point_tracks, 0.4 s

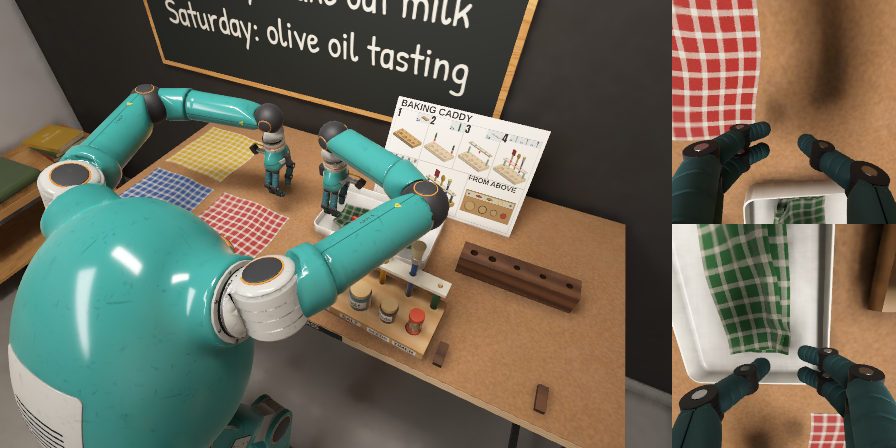R 5 -52 1092, 4 64 77, -46 69 -55, 26, tips 0 -22 146, 12 21 147, -12 21 146. L -154 -111 1152, 5 64 77, 47 -69 54, 26, tips 0 22 145, 12 -21 146, -12 -21 146. Base. Camera 828, 0 -70 -71
0: (335.1, 172.4, 1.000)
1: (340.7, 198.8, 1.104)
2: (333.0, 209.9, 1.079)
3: (0.000, -0.022, 0.146)
4: (0.012, 0.021, 0.147)
5: (-0.012, 0.021, 0.146)
10: (275.6, 153.2, 1.060)
11: (286.8, 180.0, 1.165)
12: (278.1, 190.1, 1.140)
13: (0.000, 0.022, 0.145)
14: (0.012, -0.021, 0.146)
15: (-0.012, -0.021, 0.146)
base: (0.000, 0.000, 0.000)

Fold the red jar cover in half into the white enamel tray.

0: (335.2, 172.3, 1.000)
1: (340.8, 198.8, 1.104)
2: (333.2, 209.8, 1.079)
3: (0.000, -0.023, 0.146)
5: (-0.012, 0.020, 0.146)
10: (275.7, 153.2, 1.060)
11: (286.8, 180.0, 1.165)
12: (278.2, 190.1, 1.140)
14: (0.012, -0.021, 0.147)
15: (-0.012, -0.022, 0.147)
base: (-0.010, 0.069, 0.000)
